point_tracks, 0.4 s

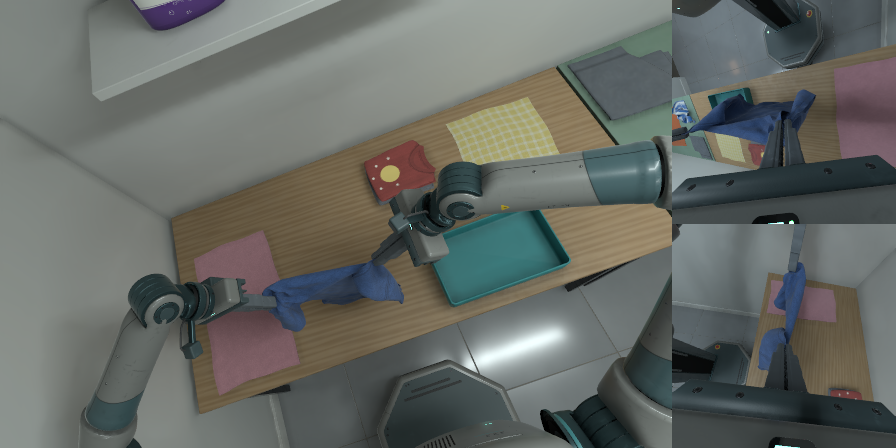R 90 69 775, -38 46 80, -29 -88 37, 2. L -149 174 829, 57 19 80, -78 44 45, 4. Base. Camera 1207, -20 -36 -91
0: (410.7, 231.0, 0.678)
1: (380.7, 261.7, 0.771)
2: (377.1, 251.9, 0.779)
10: (223.4, 301.3, 0.733)
11: (263.4, 304.3, 0.835)
12: (271.1, 300.5, 0.824)
base: (0.000, 0.000, 0.000)

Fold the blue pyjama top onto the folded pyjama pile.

0: (412.2, 238.5, 0.671)
1: (382.3, 270.5, 0.761)
2: (378.9, 261.5, 0.769)
10: (224.7, 311.9, 0.728)
11: (262.3, 313.4, 0.832)
12: (269.3, 313.1, 0.823)
